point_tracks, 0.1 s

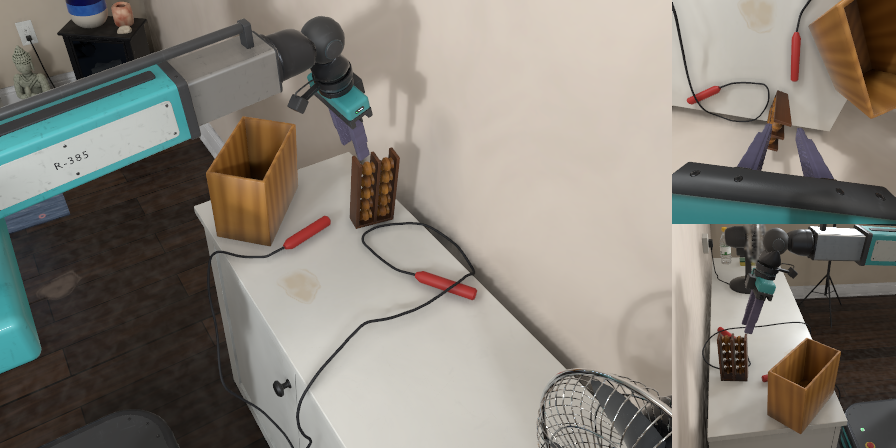R 36 -156 1182, 22 52 83, -57 -62 54, 44. Camera 921, 1 -72 -69
0: (340.6, 102.3, 1.083)
1: (363.1, 153.0, 1.165)
2: (343.9, 135.3, 1.200)

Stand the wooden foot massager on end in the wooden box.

0: (349.9, 92.4, 1.086)
1: (370.7, 147.1, 1.161)
2: (354.5, 129.0, 1.200)
